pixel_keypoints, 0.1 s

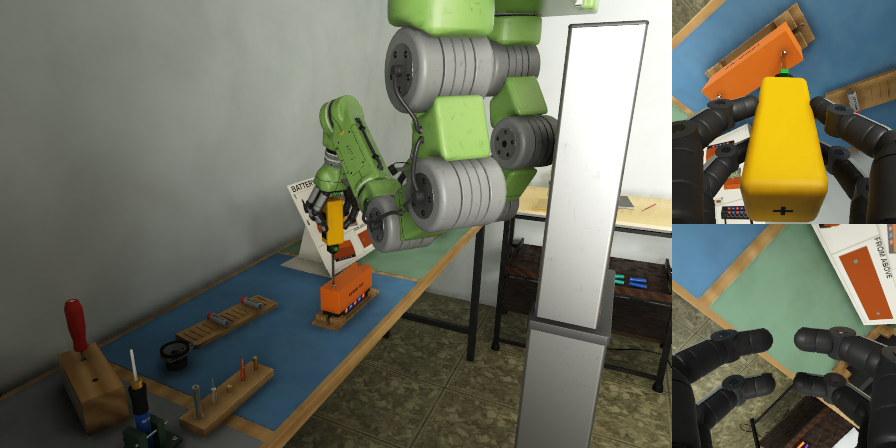R 215 -58 1433, -10 80 60, -33 -59 74, 14, tips 18 -15 131, 18 15 131, -18 14 130, -18 -15 130. L -9 -5 1143, -9 86 50, -90 14 -40, 35, tips 19 25 146, 18 -26 146, -18 -26 146, -18 25 145. Base. Camera 599, -2 -95 -30

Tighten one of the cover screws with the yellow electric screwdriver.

R580416500576475498569463502t500501500i500500500m500500500r500500500 L500428501487500503503497498t500465484i499549470m499548472r499454473 B500500500
